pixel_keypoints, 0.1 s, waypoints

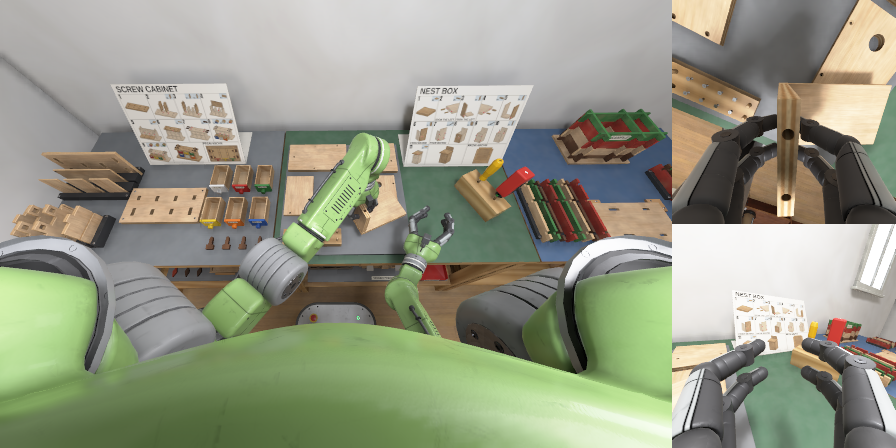R 292 -22 661, 50 -79 37, 85 38 -36, 40, tips 18 -28 146, 18 28 146, -18 28 147, -18 -28 147. L 71 -45 714, 1 42 91, 90 -39 17, 7, tips 19 12 145, 18 -11 145, -18 -11 145, -18 13 145. Base. Head 0 65. Camera 789, 0 -42 -91

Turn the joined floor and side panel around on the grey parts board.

R583538499585482502608494497t500500500i500500500m500500499r500500499 L533465533531492525525493531t500463474i500549459m500547460r500451459 B500500500 E502499
